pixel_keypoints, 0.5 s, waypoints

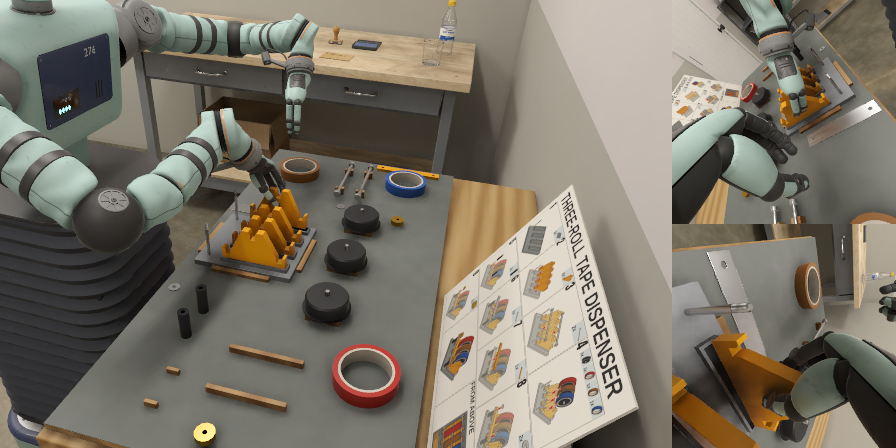R -119 -47 1063, 42 87 26, 25 -39 89, 9, tips 13 28 104, 20 49 105, 5 49 105. L -95 -218 1159, -5 84 54, -7 -54 84, 22, tips 13 -22 105, 20 -56 105, 5 -57 105. Base. Camera 621, 5 -84 -54

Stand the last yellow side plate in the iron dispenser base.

R413393487439472502442466494t500512496i499493497m500495497 L457274500457348502457360498t500500500i500500500m500500500 B500500500
